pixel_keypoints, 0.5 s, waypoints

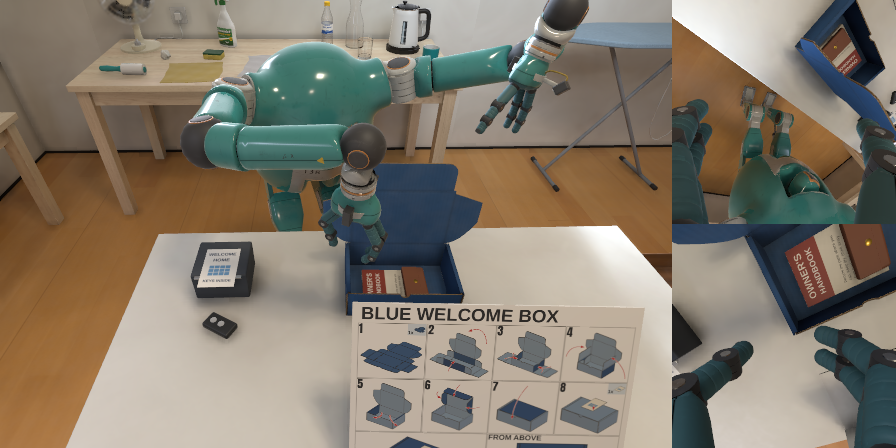R 28 44 803, -5 69 72, 91 33 -25, 54, tips 0 -36 145, 12 34 146, -12 35 146. L 348 -211 886, -31 78 55, -71 19 -68, 126, tips 0 75 146, 12 -74 146, -12 -74 146. Base. Camera 734, 1 -77 -64

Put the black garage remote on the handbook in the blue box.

R481477472463529482481566458t500500500i500500500m500500500 L692270500t500499500i500500500 B500500500
